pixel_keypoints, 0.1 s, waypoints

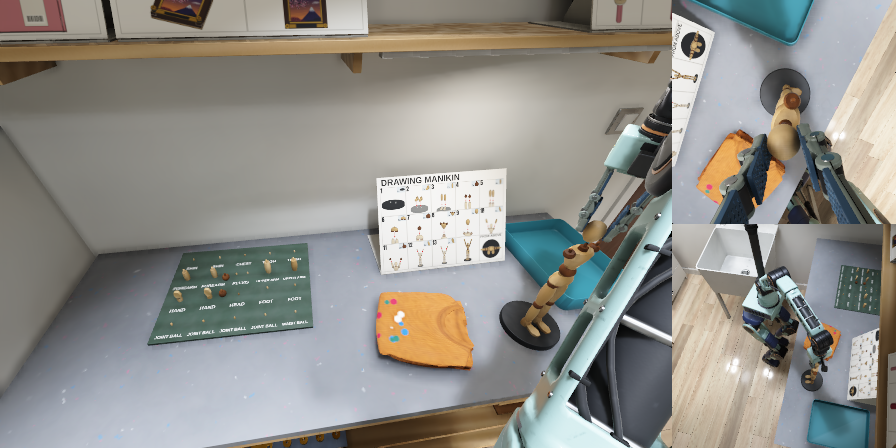R 514 3 578, -1 78 63, 72 44 -53, 32. Base. Head 3 39. Camera 1493, 0 -78 -63

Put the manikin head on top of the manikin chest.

R799421501753499485766506515 B501500500 E501500
